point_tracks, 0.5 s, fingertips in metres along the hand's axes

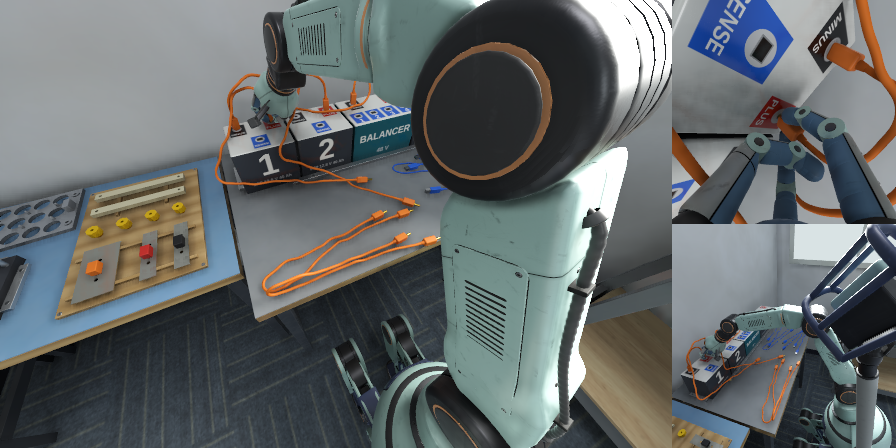R -169 -279 581, -41 2 91, -42 -89 -17, 22, tips 0 29 102, 12 -1 147, -12 11 149. Base. Camera 448, 0 -59 -81
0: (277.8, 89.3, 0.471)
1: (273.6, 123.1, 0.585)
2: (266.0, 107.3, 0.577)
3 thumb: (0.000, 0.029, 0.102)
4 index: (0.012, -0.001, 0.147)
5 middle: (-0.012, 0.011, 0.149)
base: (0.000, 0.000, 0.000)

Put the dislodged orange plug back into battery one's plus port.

0: (278.7, 91.8, 0.477)
1: (275.5, 126.8, 0.591)
2: (265.1, 107.7, 0.581)
4 index: (0.021, 0.005, 0.146)
5 middle: (-0.023, 0.017, 0.149)
